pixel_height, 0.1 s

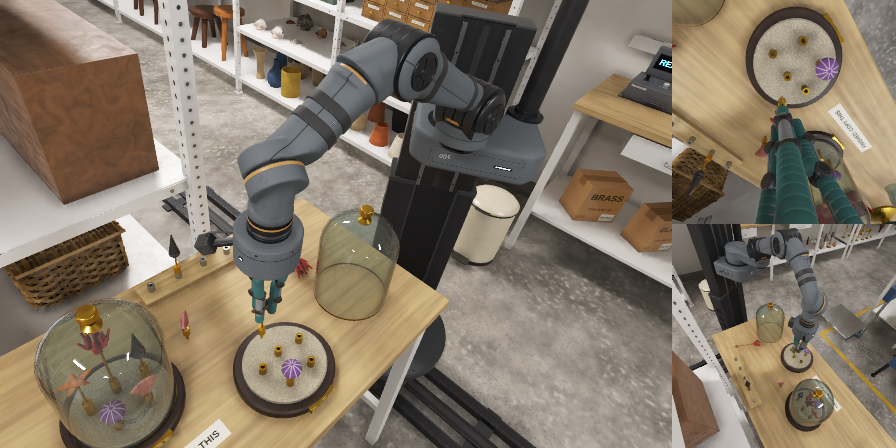R -57 601 459, -5 100 5, 75 7 -66, 16. Base. Camera 759, 8 65 76, 99 -12 0

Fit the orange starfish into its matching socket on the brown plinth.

R264328153498500500496 B500500500
